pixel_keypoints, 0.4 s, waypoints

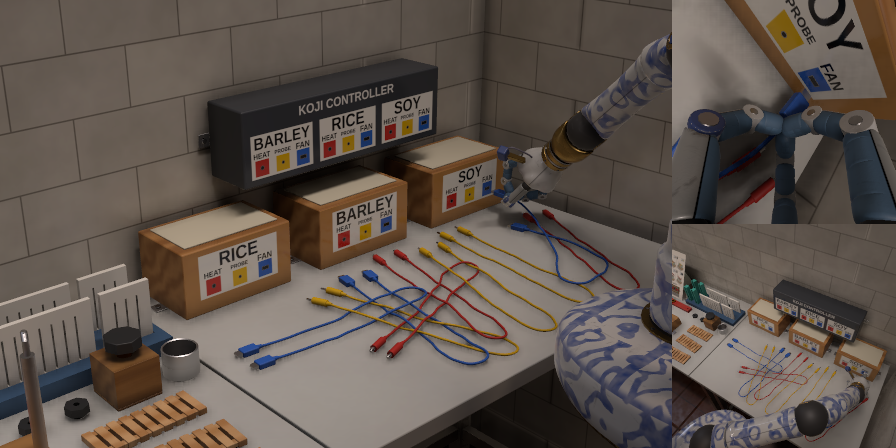R 342 -55 1962, -43 45 78, 51 -60 62, 0, tips 0 -9 132, 5 3 130, -8 6 133. Base. Camera 1548, -1 -92 -38

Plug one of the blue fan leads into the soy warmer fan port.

R704411500667458501670453500t500508495i493495495m510492492 B500500500
